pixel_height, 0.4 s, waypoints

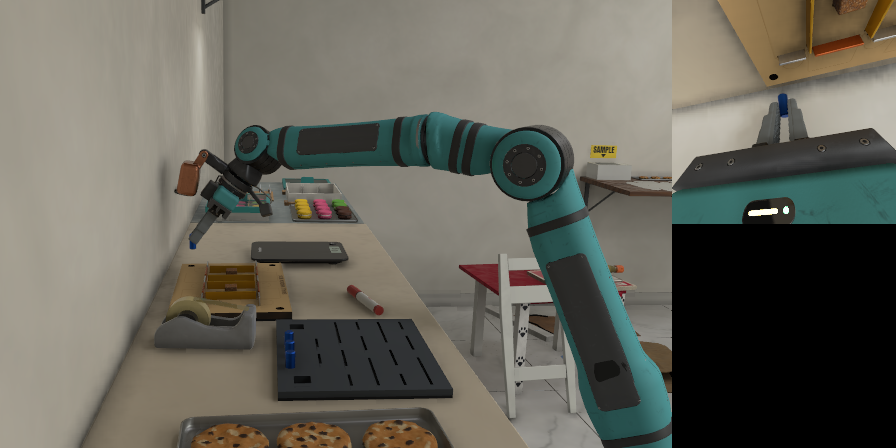R -282 322 1376, -58 81 -9, 14 0 -99, 12. Base. Camera 404, 1 20 98, 100 -3 0

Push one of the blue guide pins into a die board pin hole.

R193242066501503500488 B500500500
